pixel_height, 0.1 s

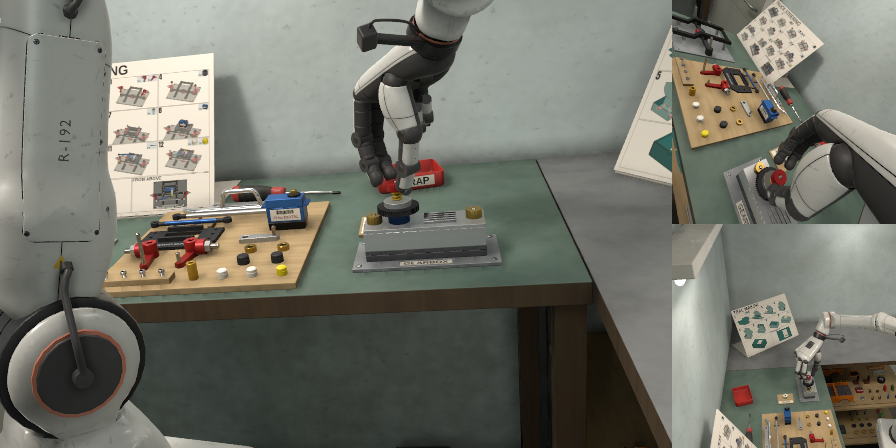R 46 279 944, -1 100 2, -47 -3 88, 33, tips 23 39 176, 33 92 177, 9 95 178, -14 58 83, -31 58 75. Base. Camera 400, -4 34 94, 99 11 0

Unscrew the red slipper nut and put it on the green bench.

R392173122499510499513t499493500i500508501m500505500r499500507l500499504 B500500500
